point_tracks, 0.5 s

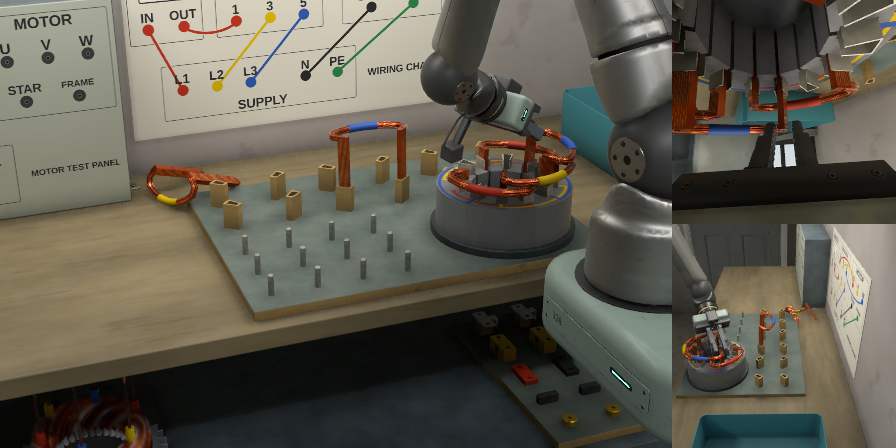R 287 -140 1671, 61 26 75, -69 -29 66, 19. Base. Camera 1532, -2 -91 -42
0: (486.9, 101.6, 1.581)
1: (538.0, 132.0, 1.658)
2: (517.0, 125.9, 1.684)
base: (0.000, 0.000, 0.000)

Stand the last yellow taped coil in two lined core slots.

0: (479.4, 65.5, 1.544)
1: (532.0, 98.4, 1.622)
2: (510.7, 92.6, 1.647)
